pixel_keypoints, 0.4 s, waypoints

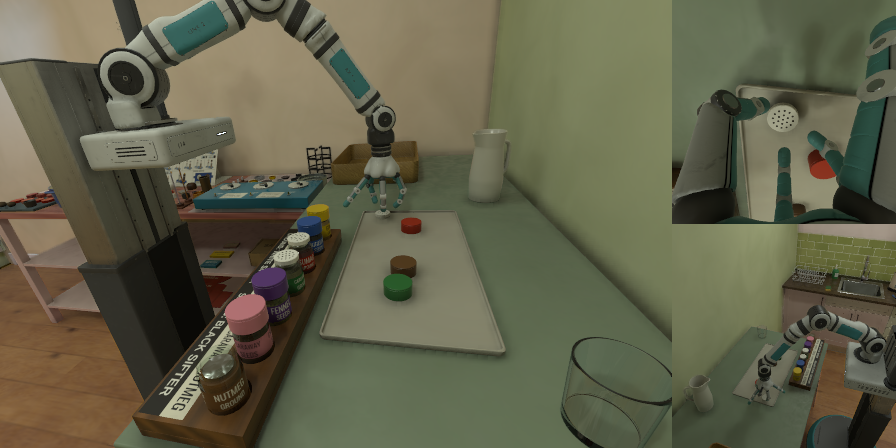R 147 -67 962, 9 91 40, 49 31 -82, 64, tips 0 -40 146, 113 -37 129, 24 32 146, -23 33 146, -112 -37 129. Base. Camera 390, -9 -91 -40

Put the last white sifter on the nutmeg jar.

R544411498537462503555473494t500499500i501500501m500500500r500500500l500500500 B500500500
